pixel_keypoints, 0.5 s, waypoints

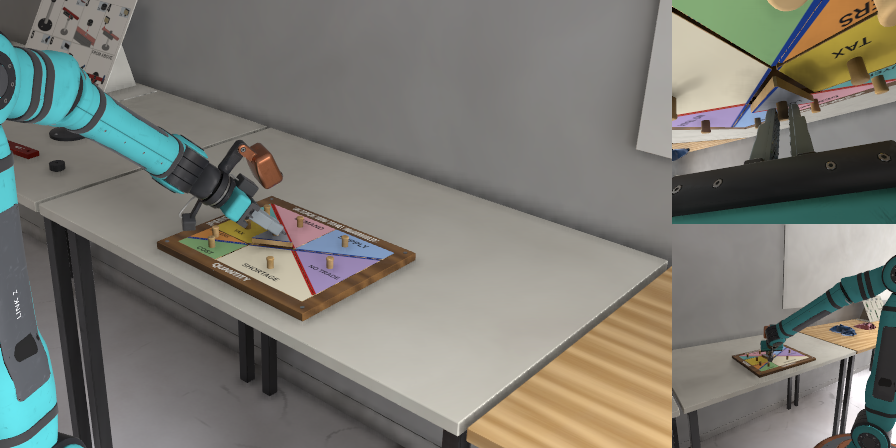R -115 3 1693, 69 47 55, -39 -40 83, 12. Base. Camera 776, 1 -90 -43

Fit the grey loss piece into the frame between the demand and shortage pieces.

R389461503439511506435504500 B500500500
